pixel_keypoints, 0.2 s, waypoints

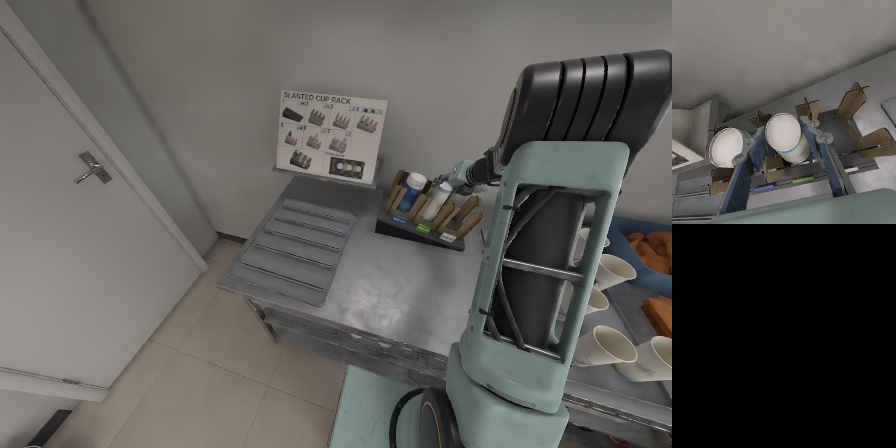R 385 -132 791, 1 1 100, 93 37 -1, 56. Base. Head 17 47. Camera 1569, 0 -68 -73

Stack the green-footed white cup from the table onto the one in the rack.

R626432500599438500616448500 B499500500
